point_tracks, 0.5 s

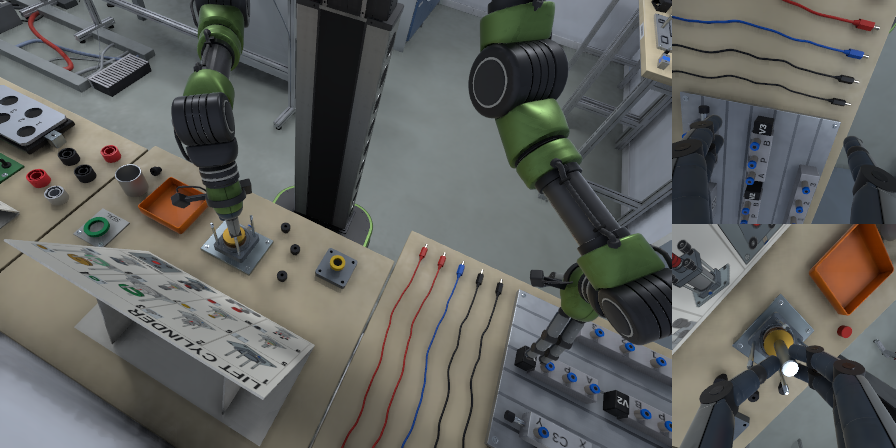R -214 -9 720, -18 39 90, -37 -88 31, 9, tips 0 -12 145, 12 13 147, -12 14 146. L 372 168 646, -11 56 82, 35 -75 55, 126, tips 0 75 145, 12 -74 147, -12 -74 147. Base. Camera 726, 10 -56 -82
0: (223.4, 190.4, 0.612)
1: (231.3, 225.1, 0.715)
2: (227.3, 212.5, 0.724)
3: (0.000, -0.012, 0.145)
4: (0.012, 0.013, 0.147)
5: (-0.012, 0.014, 0.146)
10: (585.6, 288.9, 0.547)
11: (541.5, 281.7, 0.686)
12: (538.7, 354.3, 0.605)
13: (0.000, 0.075, 0.145)
14: (0.012, -0.074, 0.147)
15: (-0.012, -0.074, 0.147)
base: (0.000, 0.000, 0.000)

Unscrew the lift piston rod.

0: (237.6, 179.3, 0.634)
1: (237.7, 217.7, 0.730)
2: (227.5, 216.8, 0.724)
3: (0.000, 0.003, 0.138)
4: (0.012, -0.001, 0.141)
5: (-0.012, 0.000, 0.141)
10: (585.5, 288.9, 0.547)
11: (541.5, 281.6, 0.686)
12: (538.7, 354.2, 0.605)
